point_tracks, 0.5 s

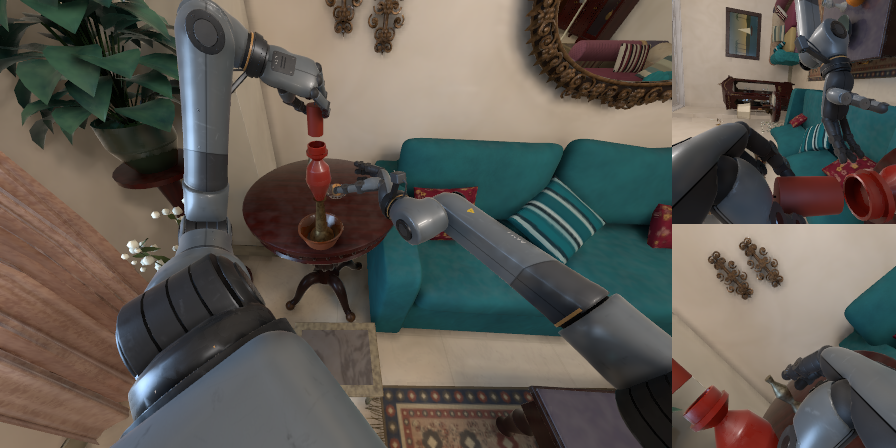R 35 -116 568, -87 -19 46, 47 -60 64, 96, tips 17 -13 122, 29 106 123, 6 107 125, -18 107 121. L -43 -253 494, 30 6 95, -94 -14 31, 19, tips 16 -20 123, 25 -66 125, 6 -45 63, -13 -42 57. Camera 1345, 0 -73 -68
0: (395.7, 182.4, 0.513)
1: (338.2, 188.9, 0.531)
2: (358.1, 167.3, 0.606)
3: (0.017, -0.013, 0.122)
4: (0.029, 0.106, 0.123)
5: (0.006, 0.107, 0.125)
6: (-0.018, 0.107, 0.121)
10: (288.1, 69.3, 0.380)
11: (307.4, 108.4, 0.500)
12: (323.6, 108.2, 0.488)
13: (0.016, -0.020, 0.123)
14: (0.025, -0.066, 0.125)
15: (0.006, -0.045, 0.063)
16: (-0.013, -0.042, 0.057)

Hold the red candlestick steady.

0: (395.5, 182.3, 0.515)
1: (338.2, 188.5, 0.533)
2: (358.1, 167.1, 0.608)
10: (288.5, 77.3, 0.389)
11: (310.6, 114.5, 0.506)
12: (320.4, 114.4, 0.499)
13: (0.018, -0.033, 0.121)
14: (0.024, -0.052, 0.121)
15: (0.006, -0.044, 0.064)
